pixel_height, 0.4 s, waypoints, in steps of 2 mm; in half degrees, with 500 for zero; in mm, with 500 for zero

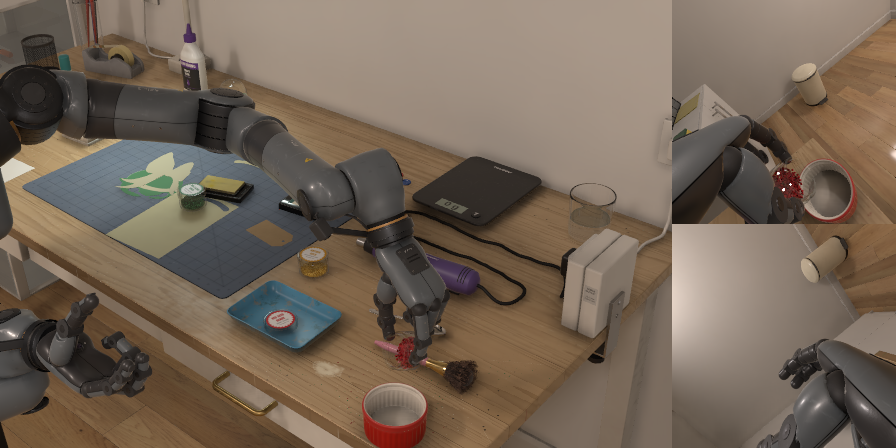R -280 675 848, 59 -78 -20, 58 59 -56, 70, tips 17 3 124, 28 90 125, 6 90 124, -13 40 67. L 63 812 989, -10 100 -2, -66 -5 75, 25, tips 17 -20 123, 26 -77 125, 6 -45 64, -14 -43 57. Camera 1710, -2 53 85, 100 3 0

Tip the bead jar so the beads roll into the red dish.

R110334517500500500499t500500499i500500500m500500500r500499500 L413364431505510493485t505475494i498526493m500501501r500500500
